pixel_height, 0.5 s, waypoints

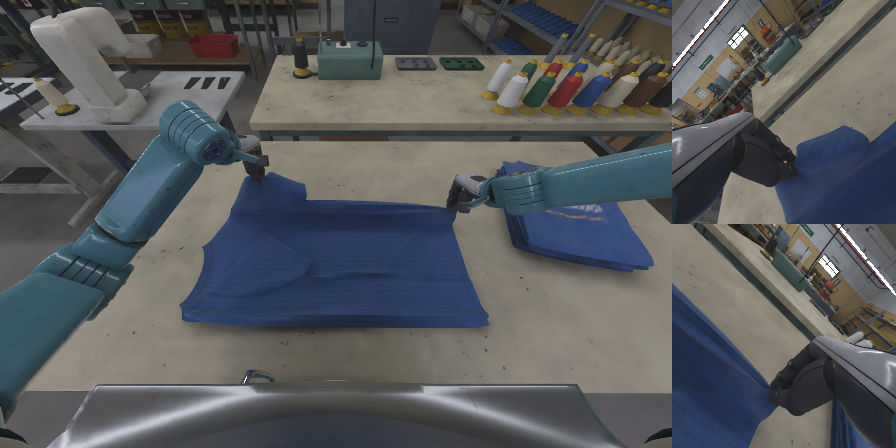R 315 463 396, 0 99 11, 1 -11 99, 0, tips 15 35 124, 21 47 124, 5 47 124. L -190 377 418, 0 100 8, 0 8 -100, 0, tips 13 -37 125, 22 -49 125, 3 -49 125. Base. Head 0 54. Camera 531, 0 81 58, 100 0 0

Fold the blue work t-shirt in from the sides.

R454208072505500501500t503528488i497481490m500492495 L253184162502500500500t505469486i496520490m503508496 B500500500 E500500
